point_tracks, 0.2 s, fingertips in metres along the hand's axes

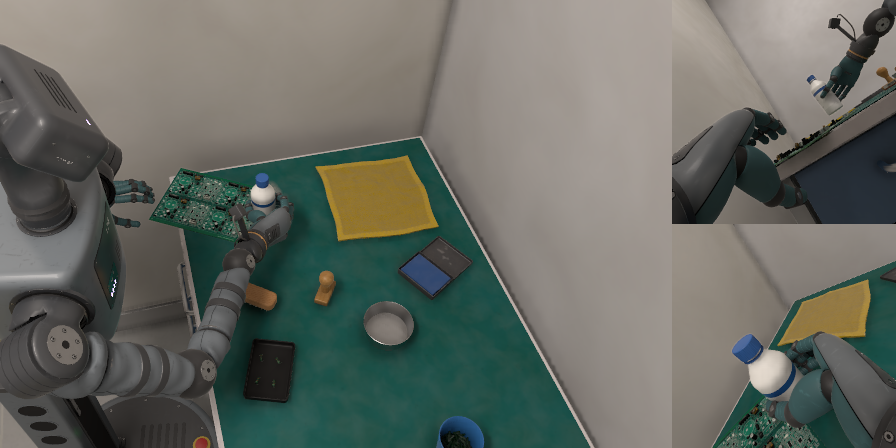R -162 -50 1396, -35 -47 81, 93 -24 27, 42, tips 15 17 124, 21 73 125, 4 75 125, -12 76 122, -28 71 109. L -457 -30 1468, 82 18 55, -52 63 58, 79, tips 15 0 124, 21 -93 126, 4 -94 125, -12 -95 122, -28 -95 107. Camera 1143, 7 -64 -77
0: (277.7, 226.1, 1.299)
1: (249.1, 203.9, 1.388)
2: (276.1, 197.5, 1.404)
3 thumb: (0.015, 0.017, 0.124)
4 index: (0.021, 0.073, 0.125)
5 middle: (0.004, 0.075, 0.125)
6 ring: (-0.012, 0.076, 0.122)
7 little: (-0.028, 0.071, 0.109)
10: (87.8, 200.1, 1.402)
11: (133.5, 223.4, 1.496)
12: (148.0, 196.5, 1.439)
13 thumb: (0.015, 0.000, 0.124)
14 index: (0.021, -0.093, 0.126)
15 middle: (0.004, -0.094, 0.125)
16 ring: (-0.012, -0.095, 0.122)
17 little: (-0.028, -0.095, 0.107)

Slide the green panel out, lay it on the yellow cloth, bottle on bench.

0: (277.7, 226.0, 1.299)
1: (252.4, 203.0, 1.389)
2: (273.0, 198.2, 1.402)
3 thumb: (0.017, 0.048, 0.116)
4 index: (0.021, 0.057, 0.121)
5 middle: (0.004, 0.064, 0.121)
6 ring: (-0.012, 0.072, 0.121)
7 little: (-0.028, 0.070, 0.109)
10: (94.5, 199.8, 1.408)
11: (142.2, 219.4, 1.494)
12: (152.7, 198.4, 1.448)
13 thumb: (0.015, -0.013, 0.124)
14 index: (0.021, -0.082, 0.126)
15 middle: (0.004, -0.082, 0.125)
16 ring: (-0.012, -0.082, 0.122)
17 little: (-0.028, -0.083, 0.109)
